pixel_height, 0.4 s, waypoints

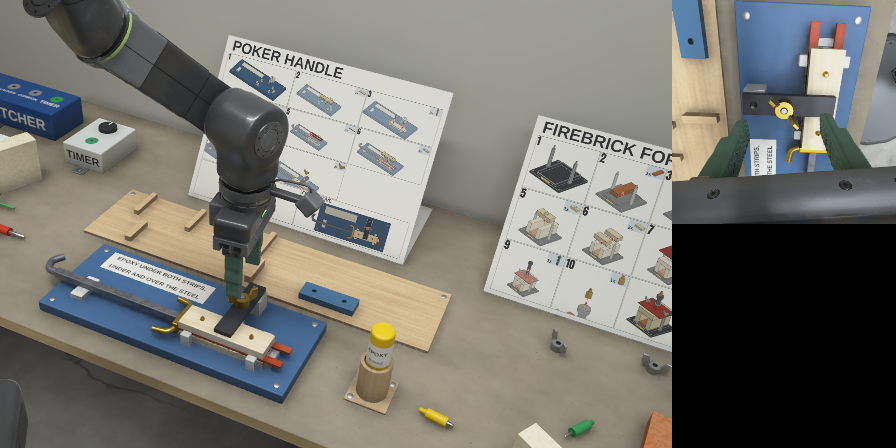R -62 657 771, 0 100 0, -25 0 -97, 64. Base. Camera 772, 6 59 81, 100 -10 0

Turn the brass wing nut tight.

R244233181500500500500 B500500500
